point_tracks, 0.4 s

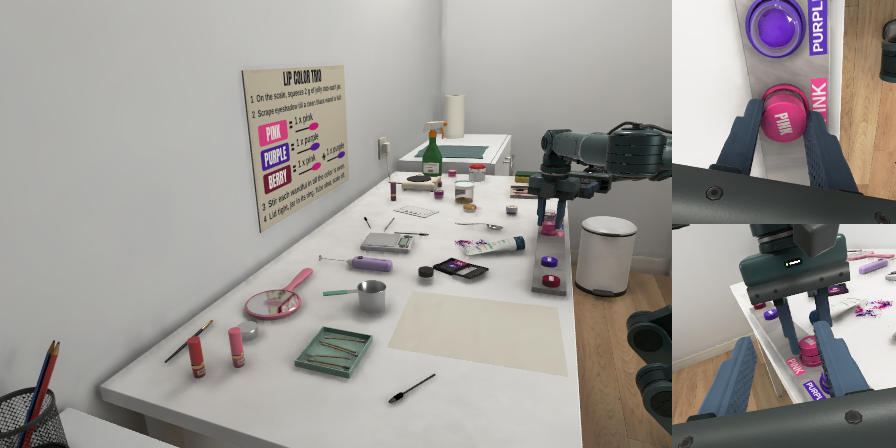R 648 -94 1247, -69 27 -67, -72 -17 67, 46. L 556 -4 1203, 5 94 33, 73 19 -66, 33. Base. Camera 458, -5 -95 -32
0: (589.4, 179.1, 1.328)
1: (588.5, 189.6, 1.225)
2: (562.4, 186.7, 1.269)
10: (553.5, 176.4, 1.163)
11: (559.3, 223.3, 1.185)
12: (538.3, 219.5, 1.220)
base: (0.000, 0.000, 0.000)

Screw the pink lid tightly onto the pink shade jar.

0: (589.1, 179.2, 1.328)
1: (588.2, 189.8, 1.226)
2: (562.1, 186.9, 1.270)
10: (552.5, 179.6, 1.165)
11: (550.2, 225.8, 1.194)
12: (546.4, 223.4, 1.213)
